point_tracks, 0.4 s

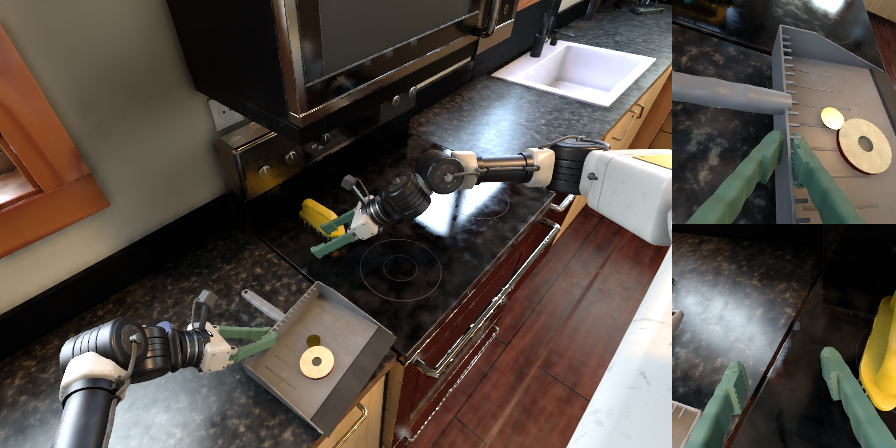R -30 38 923, -72 39 57, 24 -64 73, 70. L -145 241 793, 68 11 72, 67 32 -67, 2. Camera 759, -5 -73 -68
0: (359.8, 219.5, 0.855)
1: (317.9, 251.1, 0.890)
2: (327.4, 226.6, 0.957)
10: (215.4, 343.6, 0.706)
11: (269.8, 339.1, 0.785)
12: (264.2, 333.6, 0.800)

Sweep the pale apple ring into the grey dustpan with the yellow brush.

0: (355.5, 222.4, 0.853)
1: (318.1, 263.1, 0.865)
2: (317.5, 237.6, 0.935)
10: (213.6, 334.9, 0.727)
11: (268.2, 337.6, 0.797)
12: (264.4, 331.5, 0.812)
